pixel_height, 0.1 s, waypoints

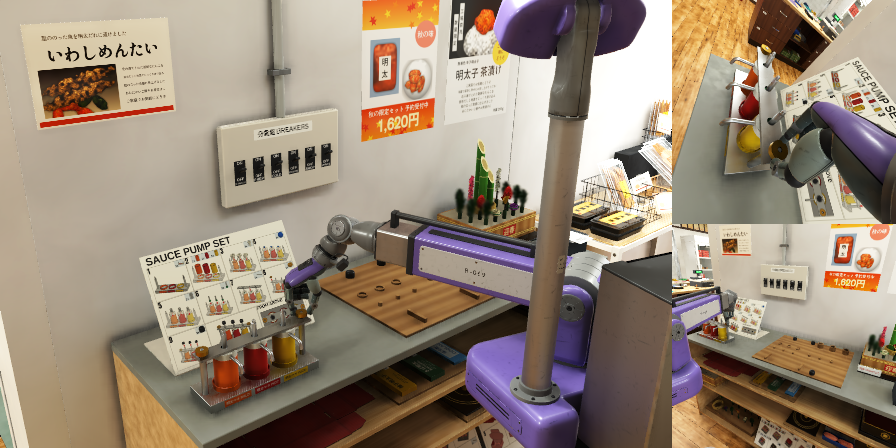R -89 781 1443, 1 100 -1, -99 1 -10, 8, tips 13 27 122, 15 66 122, 6 34 83, -8 30 75, -17 31 66. Base. Camera 925, 0 36 93, 100 0 0

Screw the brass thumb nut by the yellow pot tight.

R300309145500592500492t505521493i503481495m501498494r500498494l501500493 B500500500
